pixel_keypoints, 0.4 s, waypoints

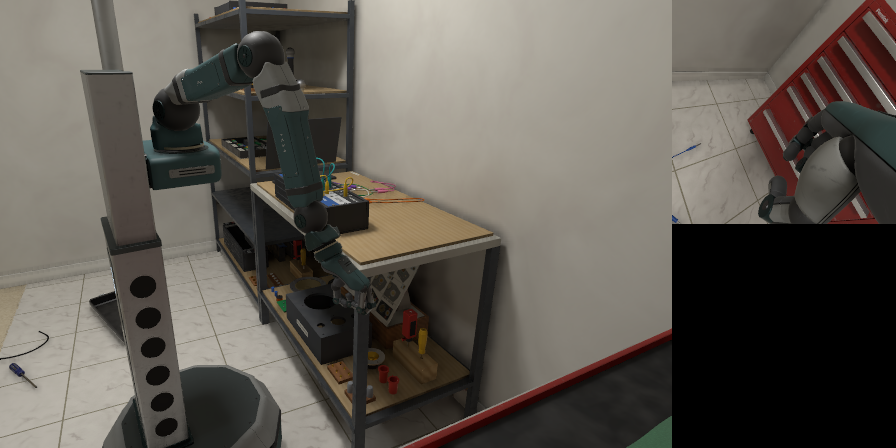R 36 200 1008, -4 93 37, 81 25 -53, 11, tips 17 28 106, 17 66 107, 7 43 74. Base. Camera 1339, 0 -94 -35

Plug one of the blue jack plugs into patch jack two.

R518629524509691524522700520t500500500i499500500m500500499 B500500500
